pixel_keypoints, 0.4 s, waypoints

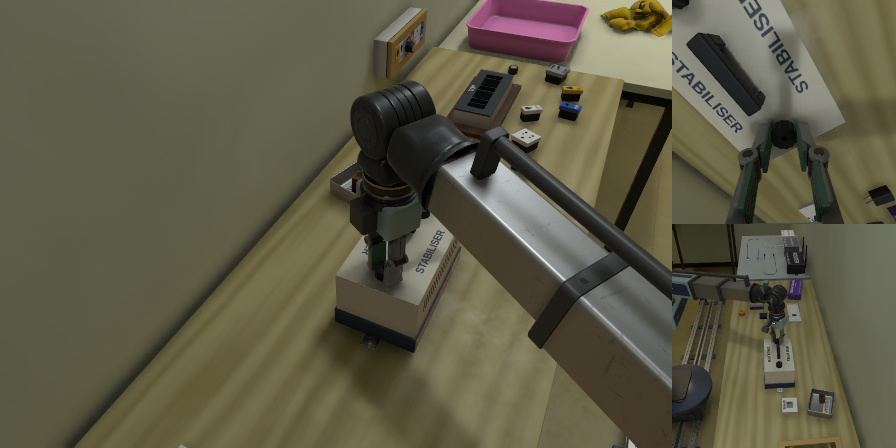R 67 58 709, 3 75 67, 52 56 -65, 25. Camera 639, -3 -75 -67

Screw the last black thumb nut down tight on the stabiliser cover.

R551460500550555489544569512
